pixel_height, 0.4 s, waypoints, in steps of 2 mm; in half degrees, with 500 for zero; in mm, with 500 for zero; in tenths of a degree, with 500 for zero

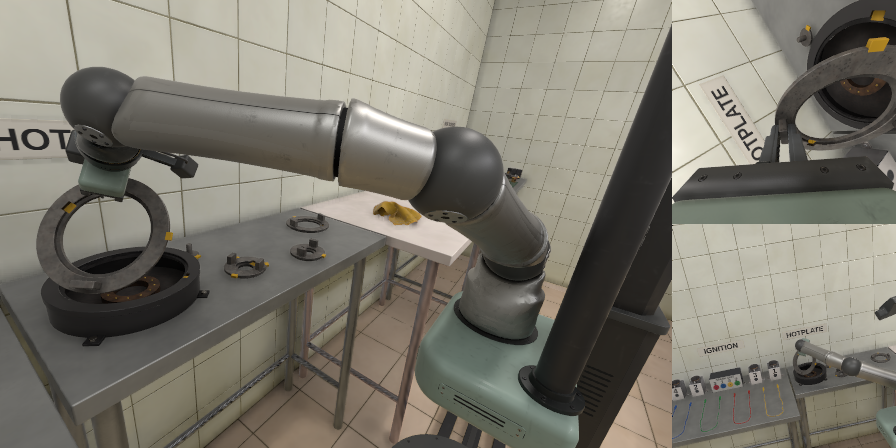R -349 130 492, -52 52 68, 4 81 -58, 11. Base. Camera 1213, 3 33 94, 100 -10 0

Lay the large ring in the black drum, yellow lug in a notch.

R139211504448500496489
